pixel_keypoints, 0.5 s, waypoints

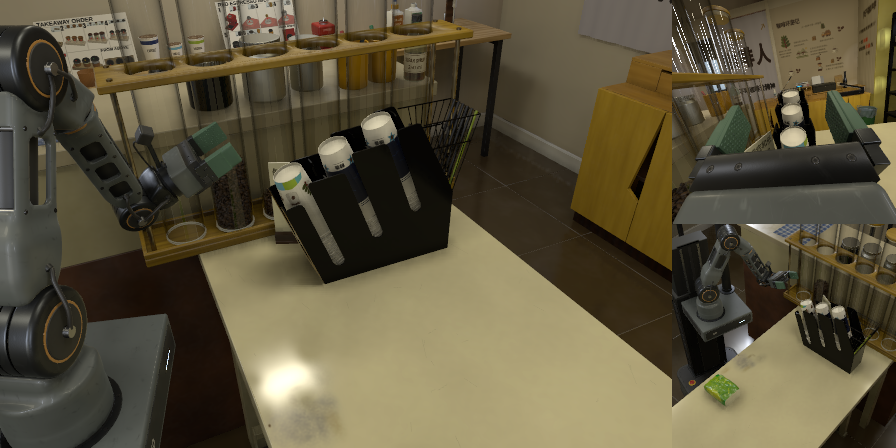R -200 -142 940, 82 -57 6, 40 49 -78, 94. Base. Camera 1567, -3 -84 -54

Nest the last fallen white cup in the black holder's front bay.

done
